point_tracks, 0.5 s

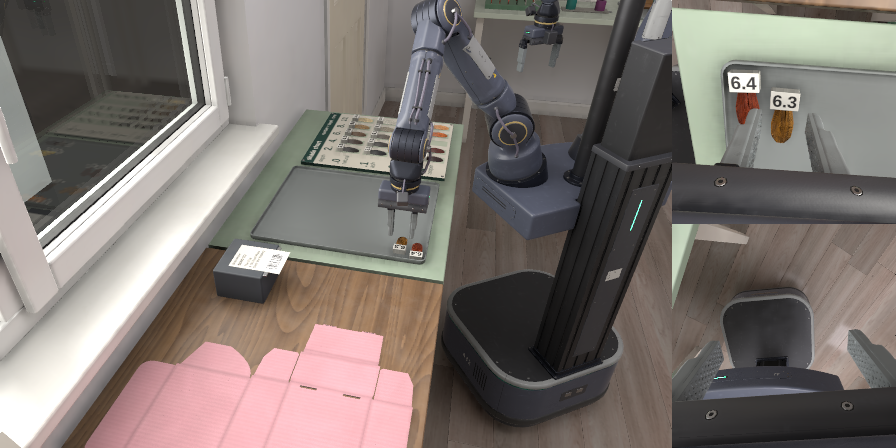R 629 -498 1702, 0 82 57, 94 -21 29, 110. L 155 16 1284, 1 82 58, -97 -15 22, 38. Base. Camera 815, 0 -82 -58
0: (543.7, 24.8, 1.633)
1: (518.0, 66.8, 1.684)
2: (552.5, 61.7, 1.721)
10: (403.8, 186.6, 1.215)
11: (388.3, 228.1, 1.291)
12: (412.7, 231.8, 1.278)
base: (0.000, 0.000, 0.000)

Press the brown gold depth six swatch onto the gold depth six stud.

0: (543.7, 24.8, 1.634)
1: (518.0, 66.7, 1.684)
2: (552.4, 61.7, 1.721)
10: (403.0, 193.2, 1.226)
11: (387.7, 234.1, 1.302)
12: (411.9, 237.8, 1.289)
